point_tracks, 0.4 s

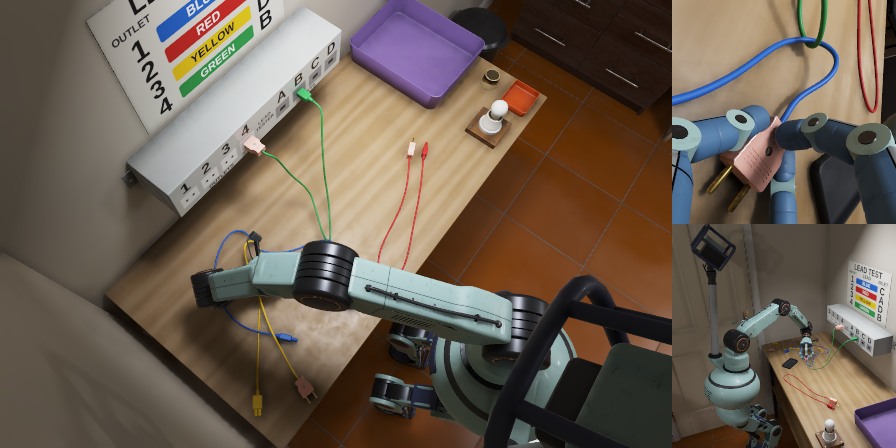R -94 101 1228, 71 -15 68, 67 43 -60, 12, tips 0 -20 146, 3 1 138, -18 9 146. Base. Camera 1978, 4 -39 -92
0: (258.9, 273.4, 1.146)
1: (293.9, 259.7, 1.237)
2: (301.9, 265.9, 1.218)
3: (0.000, -0.020, 0.146)
4: (0.003, 0.001, 0.138)
5: (-0.018, 0.009, 0.146)
base: (0.000, 0.000, 0.000)

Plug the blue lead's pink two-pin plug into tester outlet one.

0: (259.3, 273.8, 1.148)
1: (295.7, 261.4, 1.236)
2: (300.6, 265.2, 1.224)
3: (0.000, -0.007, 0.140)
4: (0.002, 0.001, 0.138)
5: (-0.004, -0.006, 0.137)
